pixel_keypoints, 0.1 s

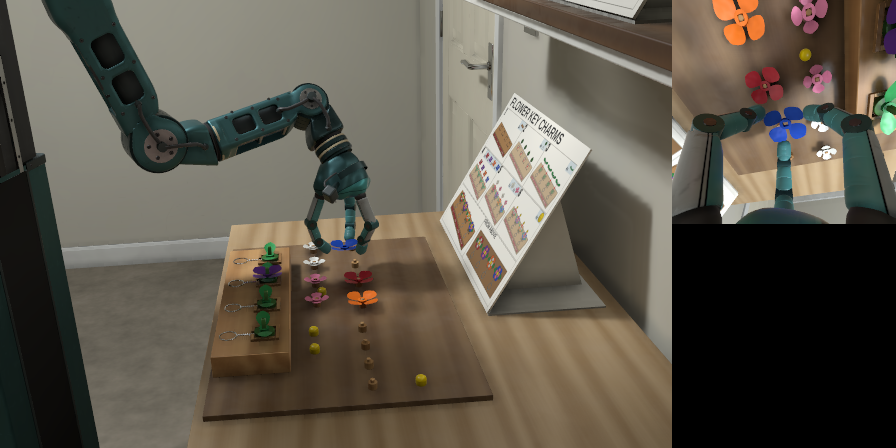R 16 31 1357, 6 93 36, -74 -20 64, 52, tips 0 -34 152, 30 17 152, -29 17 153. Base. Camera 592, -5 -93 -36

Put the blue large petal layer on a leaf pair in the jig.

R490430459507536463482525457t500502499i499499499m502499499
